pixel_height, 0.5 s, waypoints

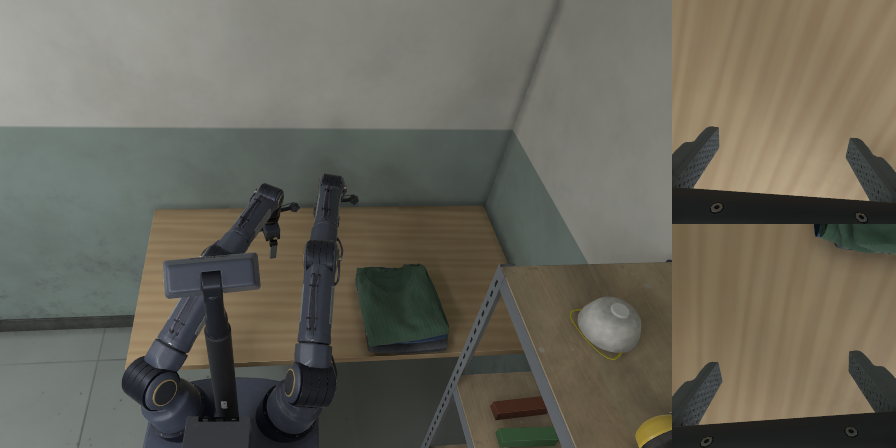R 69 1360 1366, -3 100 9, 33 10 -94, 110. L -120 1361 1299, -3 99 10, 33 11 -94, 110. Base. Camera 1603, 6 70 72, 100 -8 0

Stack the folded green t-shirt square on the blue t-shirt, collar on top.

R324229242 L268240242500500500500 B477533523
